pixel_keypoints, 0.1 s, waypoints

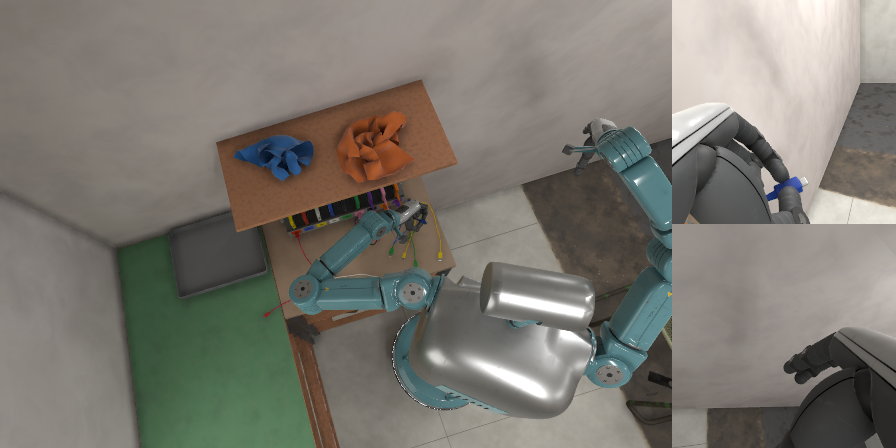R 600 -177 1066, 9 33 94, 38 -88 27, 96, tips 15 -12 123, 21 106 124, 4 106 125. L 286 -6 1445, 60 40 70, -46 88 -11, 2, tips 18 -35 106, 18 -58 108, 7 -45 63. Base. Camera 1653, -9 -33 -94

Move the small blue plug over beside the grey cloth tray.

R769350499739420500750360499 L554480482573507480575501479t500492496i501507496m500500500 B500500499
